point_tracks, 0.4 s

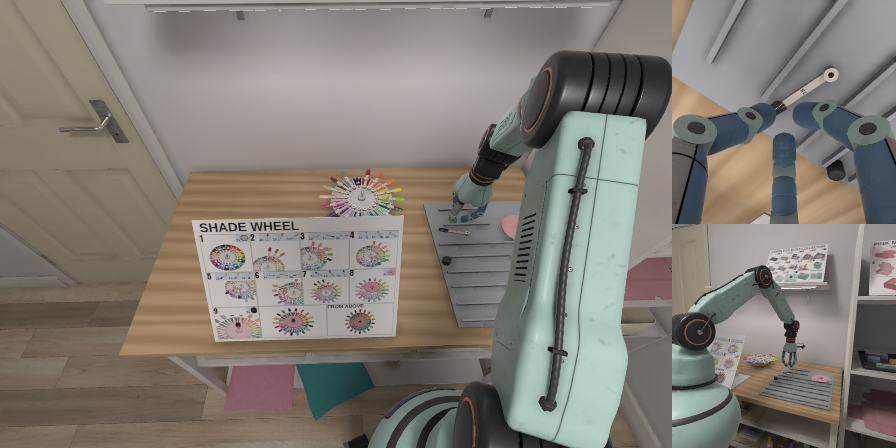R 343 -23 875, -5 59 81, 16 80 -58, 16, tips 0 -16 147, 14 8 147, -14 8 146. Base. Camera 741, 0 -63 -78
0: (474.8, 185.3, 0.778)
1: (454.7, 209.8, 0.885)
2: (459.7, 219.8, 0.865)
3: (0.000, -0.016, 0.147)
4: (0.014, 0.008, 0.147)
5: (-0.014, 0.008, 0.146)
base: (0.000, 0.000, 0.000)

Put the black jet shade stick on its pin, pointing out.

0: (480.4, 196.7, 0.787)
1: (461.8, 219.7, 0.894)
2: (462.4, 229.7, 0.873)
5: (-0.014, 0.008, 0.147)
